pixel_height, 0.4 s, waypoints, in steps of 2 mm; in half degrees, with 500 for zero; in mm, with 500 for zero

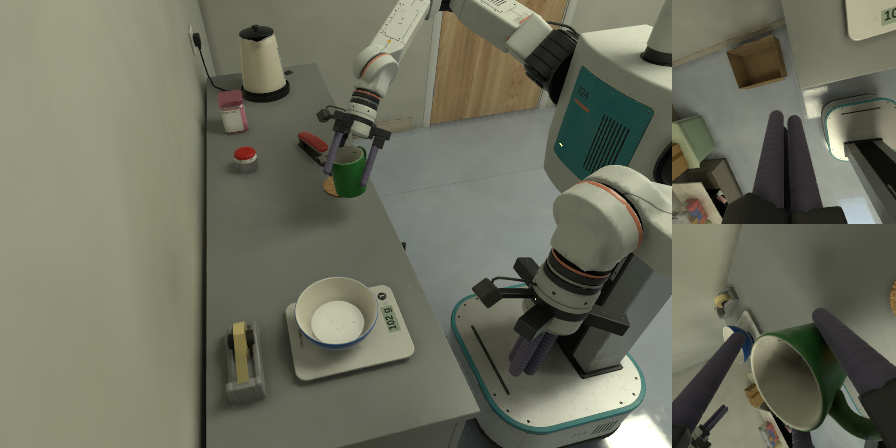R -15 583 799, -35 74 -57, -41 43 81, 91. L 227 550 305, -18 97 -16, -19 12 97, 8. Camera 1524, -3 68 74, 100 4 0

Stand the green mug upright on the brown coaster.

R334161455504500511490 L520363487500500500492
